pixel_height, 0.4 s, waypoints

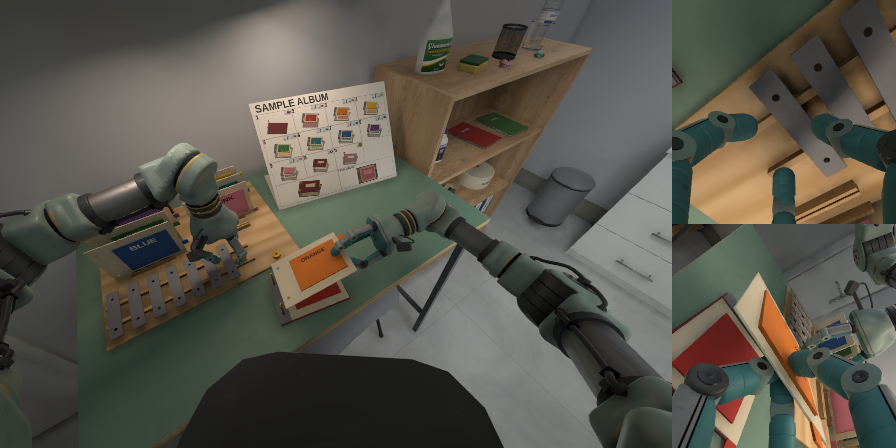R 5 464 346, -90 18 -39, -42 -49 76, 0, tips 0 -7 145, 9 6 146, -6 2 145. L -252 505 377, 0 100 1, -89 0 -46, 45, tips 0 31 147, 26 -15 147, -26 -15 147. Base. Camera 559, 0 73 69, 100 0 0

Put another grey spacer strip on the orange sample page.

R332258087502502506518t500518488i474484480m524488481 L231257039500500500501t500500500i500500500m500500500 B500500500
